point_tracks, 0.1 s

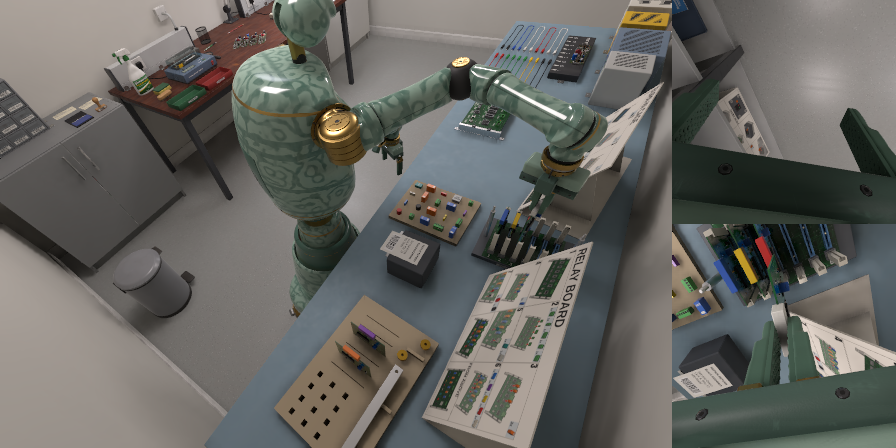R 466 -41 770, 14 63 76, 71 47 -52, 9. L 243 -259 1457, 15 62 77, -42 -66 62, 110. Base. Camera 1697, -15 -62 -77
0: (556.5, 165.3, 0.679)
1: (531.1, 202.4, 0.778)
2: (543.9, 208.0, 0.763)
10: (390.3, 140.9, 1.365)
11: (383.3, 155.4, 1.497)
12: (399.0, 171.8, 1.416)
base: (0.000, 0.000, 0.000)

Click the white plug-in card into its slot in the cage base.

0: (570.6, 162.7, 0.695)
1: (545.6, 200.3, 0.792)
2: (554.9, 203.4, 0.783)
10: (390.4, 141.0, 1.365)
11: (383.4, 155.4, 1.497)
12: (399.1, 171.8, 1.416)
